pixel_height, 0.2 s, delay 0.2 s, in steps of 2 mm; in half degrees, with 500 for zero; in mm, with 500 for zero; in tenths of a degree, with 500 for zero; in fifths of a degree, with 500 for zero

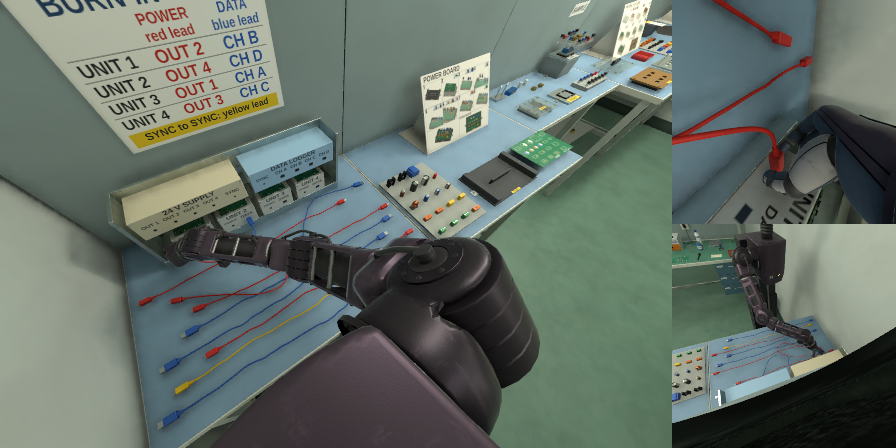R -426 603 330, -27 64 72, -81 26 -53, 14, tips 14 21 104, 13 58 105, 6 37 55, -8 35 49, -18 34 45. Base. Head -45 55. Camera 1525, 0 82 57, 100 0 0

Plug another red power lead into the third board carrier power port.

R190251464500500500501t499498500i500501500m499500506r500499505l500500504 B500500500 E500500
